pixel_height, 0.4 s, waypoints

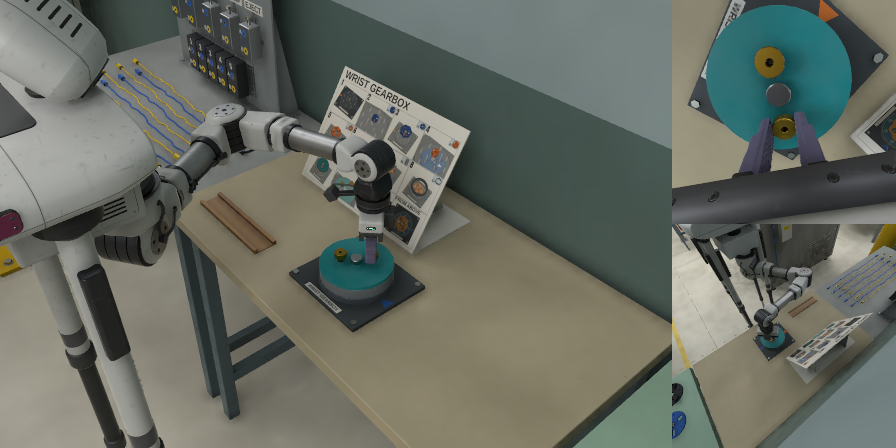R 58 912 1070, 0 100 -1, 8 1 100, 24. Base. Camera 998, -1 62 79, 100 2 0

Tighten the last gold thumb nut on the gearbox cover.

R371251087501515499515 B500500500
